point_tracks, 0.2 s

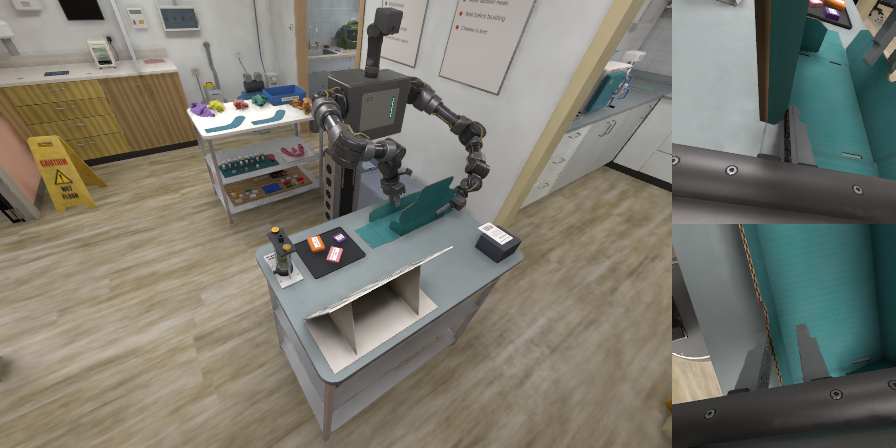R 272 -100 1294, 25 69 68, 54 48 -69, 26. L 462 -58 1275, -79 61 -11, -54 -59 60, 2. Base. Camera 1659, 4 -75 -66
0: (391.0, 180.8, 1.212)
1: (390.6, 199.3, 1.309)
2: (397.4, 203.6, 1.278)
10: (456.0, 194.7, 1.288)
11: (434.6, 209.0, 1.282)
12: (438.3, 211.8, 1.268)
base: (0.000, 0.000, 0.000)

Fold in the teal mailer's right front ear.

0: (394.6, 184.4, 1.197)
1: (394.3, 202.6, 1.295)
2: (401.3, 207.0, 1.263)
10: (456.0, 195.0, 1.290)
11: (434.9, 209.3, 1.282)
12: (438.2, 211.8, 1.270)
